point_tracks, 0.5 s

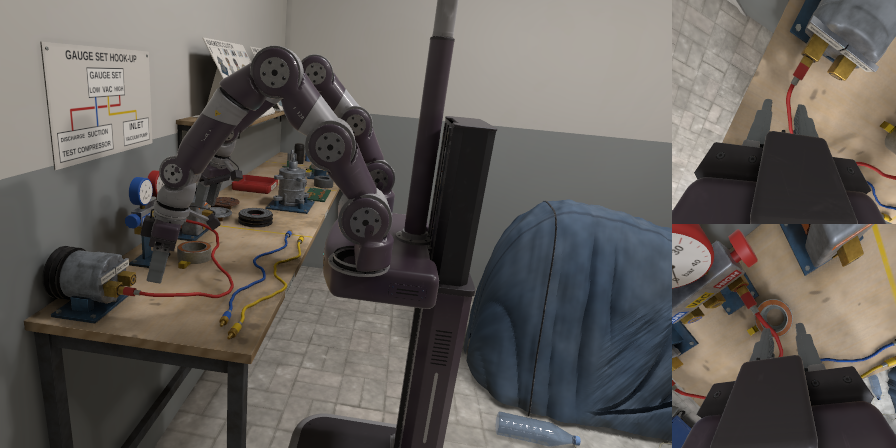R -368 -63 1307, -35 84 42, 46 -24 86, 34. L -376 101 973, -31 92 25, -22 -33 92, 34. Base. Camera 1347, 8 -95 -32
0: (214.7, 162.8, 1.256)
1: (197.5, 202.7, 1.284)
2: (210.8, 198.9, 1.330)
10: (168.2, 218.5, 0.943)
11: (157.2, 265.8, 0.997)
12: (153.7, 276.6, 0.948)
base: (0.000, 0.000, 0.000)

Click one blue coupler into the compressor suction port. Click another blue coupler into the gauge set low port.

0: (239.3, 166.1, 1.310)
1: (224.0, 202.7, 1.354)
2: (240.2, 200.6, 1.389)
10: (185.3, 216.3, 0.955)
11: (169.0, 265.6, 0.996)
12: (176.7, 275.4, 0.955)
